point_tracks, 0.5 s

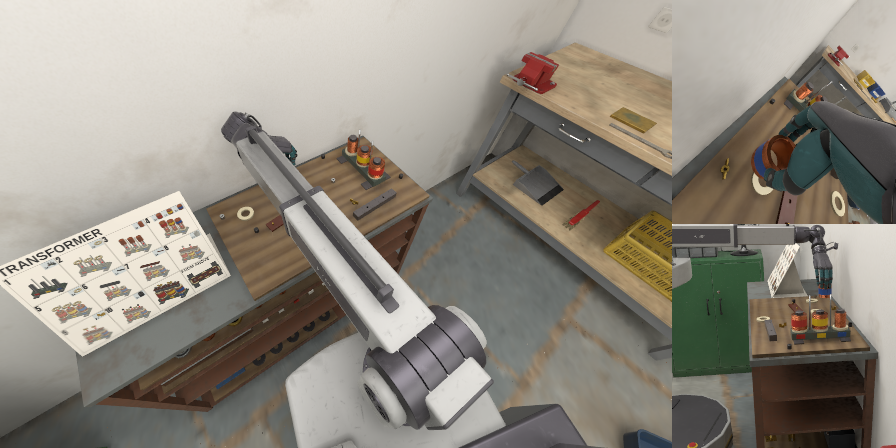R -191 -214 991, 0 56 83, 79 -51 35, 50, tips 16 13 122, 22 78 123, 4 80 123, -13 72 119, -28 73 107. Base. Camera 837, 0 -57 -82
0: (274.1, 132.8, 0.892)
1: (271.3, 165.7, 0.978)
2: (288.6, 157.0, 1.003)
3: (0.016, 0.013, 0.122)
4: (0.022, 0.078, 0.123)
5: (0.004, 0.080, 0.123)
6: (-0.013, 0.072, 0.119)
7: (-0.028, 0.073, 0.107)
base: (0.000, 0.000, 0.000)

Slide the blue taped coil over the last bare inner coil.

0: (308.7, 103.8, 0.888)
1: (304.7, 138.5, 0.977)
2: (317.9, 131.9, 0.997)
3: (0.016, 0.030, 0.119)
4: (0.021, 0.066, 0.122)
5: (0.005, 0.071, 0.122)
6: (-0.012, 0.071, 0.120)
